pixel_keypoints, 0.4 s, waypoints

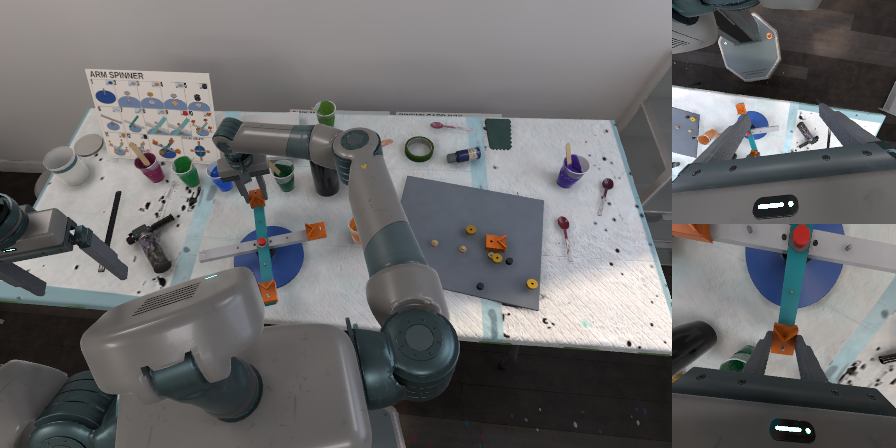R -235 -81 1226, 7 51 86, -98 20 -4, 41. L -430 92 696, 7 51 86, -98 19 -3, 128. Base. Camera 1098, -7 -51 -86

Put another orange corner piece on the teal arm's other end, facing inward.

R410419499432454499408461499 L195530500201593500288567500 B500500501
